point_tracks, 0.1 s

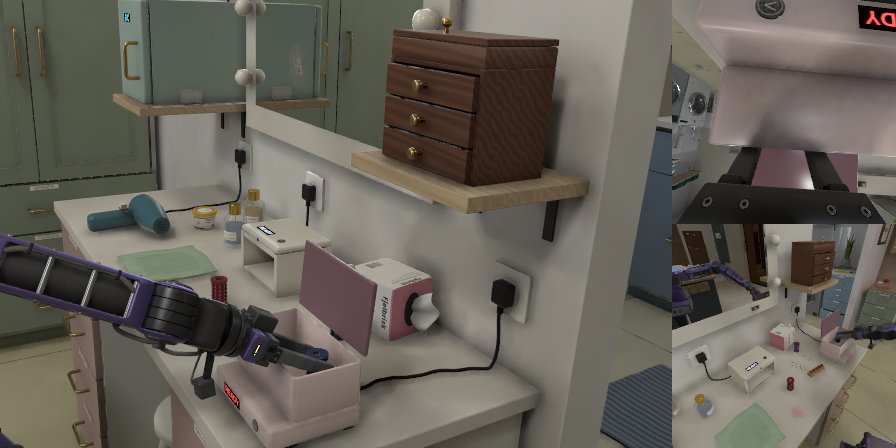R -31 197 1006, 73 35 59, -51 -30 81, 46. Camera 594, 4 -95 -31
0: (247.5, 336.9, 0.936)
1: (325.1, 368.7, 0.979)
2: (303.1, 348.0, 1.033)

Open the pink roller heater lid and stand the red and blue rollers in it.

0: (247.0, 334.0, 0.934)
1: (324.7, 365.9, 0.978)
2: (302.7, 345.3, 1.032)
